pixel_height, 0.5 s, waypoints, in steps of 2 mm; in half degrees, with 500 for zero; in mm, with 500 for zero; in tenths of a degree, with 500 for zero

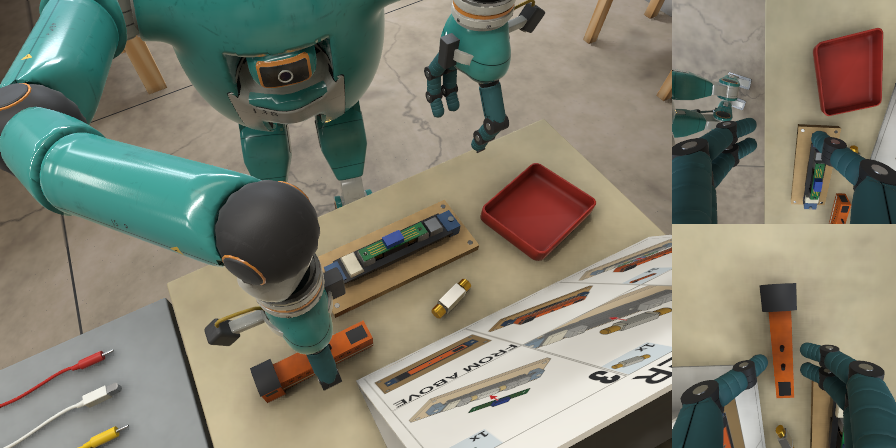R -71 511 177, 1 100 -1, -42 1 91, 33, tips 0 -26 145, 12 25 146, -12 25 146. L 119 443 436, 0 100 -1, 42 -1 -91, 56, tips 0 37 145, 12 -36 146, -12 -36 146. Base. Camera 1423, -8 83 55, 100 9 0

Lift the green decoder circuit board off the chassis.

R362259475500500500482t500512498i500491499m500491499 L461120490500500500501t500500500i500500500m500500500 B500500500
